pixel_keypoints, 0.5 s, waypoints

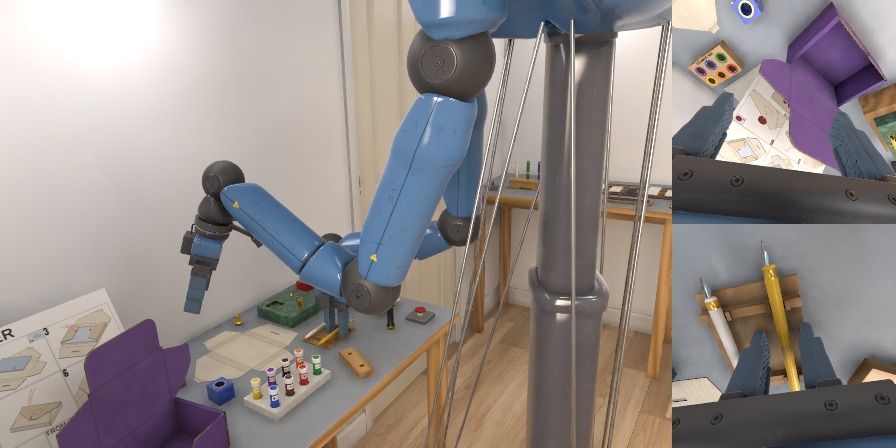R 3 273 1401, 7 95 29, 80 12 -58, 31. L -260 132 1013, -27 93 26, 9 29 -95, 94. Base. Camera 697, -7 -95 -30

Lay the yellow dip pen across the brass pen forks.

R497592499498653494503656506 L375515500 B500500500
